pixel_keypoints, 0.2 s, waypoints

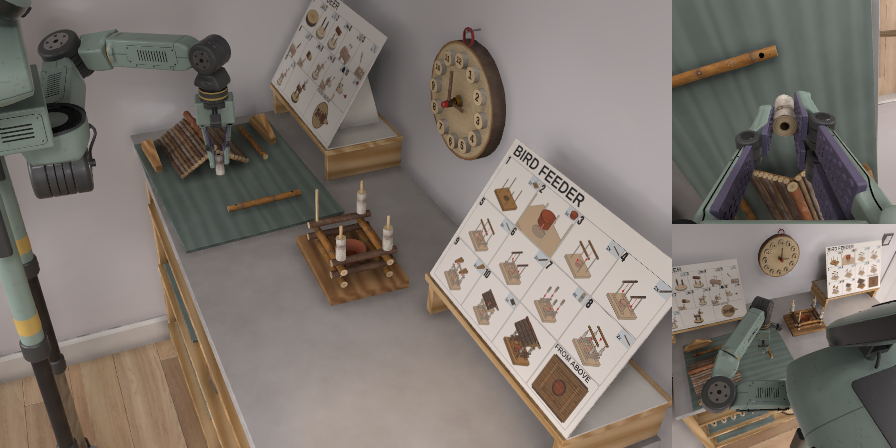R -267 -155 1709, -1 82 58, -99 8 -13, 18. Base. Camera 982, 1 -82 -57

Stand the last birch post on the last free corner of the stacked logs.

R409320455418395454406394459 B500500500
